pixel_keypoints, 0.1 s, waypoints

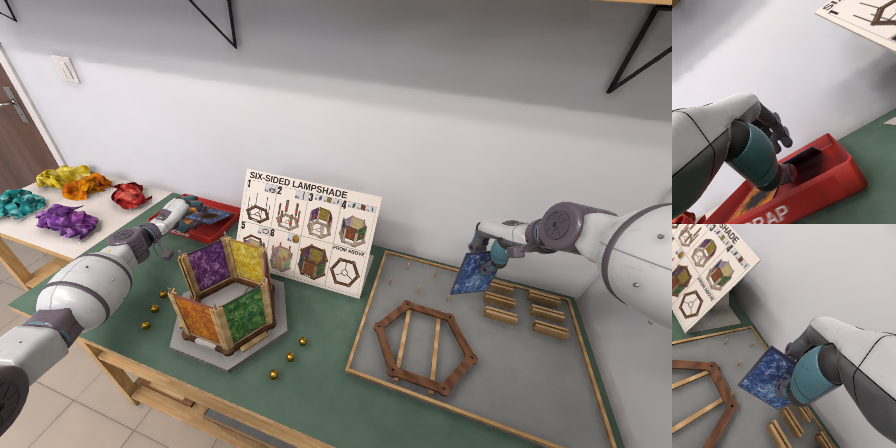R 345 97 729, -3 73 68, -19 -67 72, 0, tips 21 45 153, 34 65 155, 8 64 154. L -476 -26 1065, 22 8 97, -25 97 -2, 28, tips 22 -33 153, 34 -81 155, 9 -81 154. Base. Camera 723, 5 -79 -62

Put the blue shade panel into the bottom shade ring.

R652502496635562496630553496t502516494i498493497m500493495 L334481487357500488362475488t499500500i500500500m500500500 B500500500
